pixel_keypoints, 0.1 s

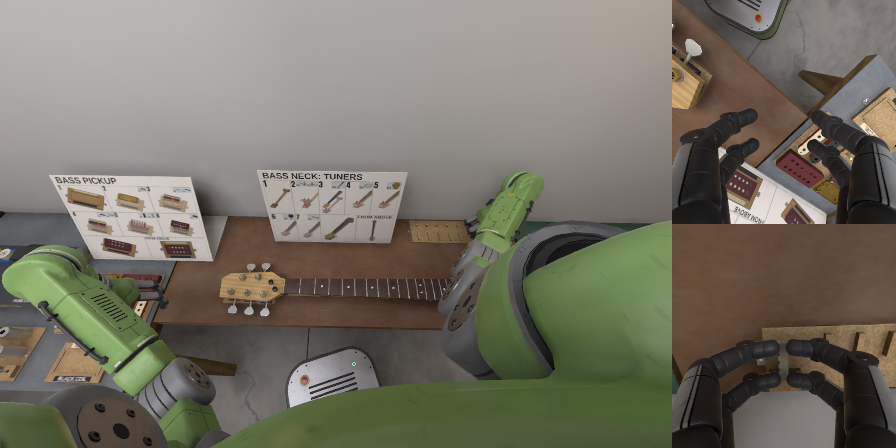R 510 34 876, 0 54 84, -100 -2 2, 5, tips 18 -11 130, 18 10 130, -18 10 130, -18 -11 130. L -492 220 627, 0 54 84, -78 53 -34, 55, tips 19 36 147, 18 -36 147, -18 -36 147, -18 35 147. Base. Head -16 57. Camera 786, 0 -54 -84

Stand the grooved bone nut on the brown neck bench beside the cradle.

R651477472635507475632507475t500502498i500496498m500496497r500505497 L274604500297638502323613498i500500500m500500500r500500500 B500500500
